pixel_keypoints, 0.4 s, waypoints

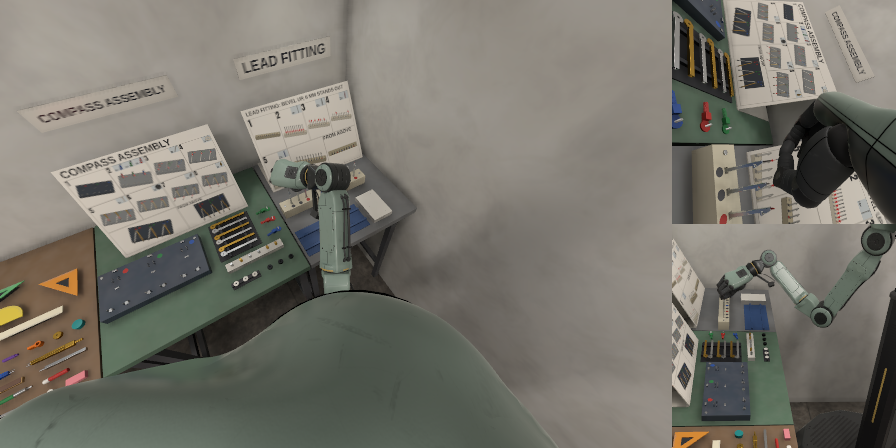R -160 -131 808, -13 0 99, -95 -29 -13, 0, tips 22 49 128, 25 61 130, 8 52 85, -13 48 75. Base. Head 14 56. Camera 1531, 0 -56 -83

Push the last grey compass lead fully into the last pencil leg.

R453407521454443501448440503t504520488i504483488m500500493r500501496 B500500500
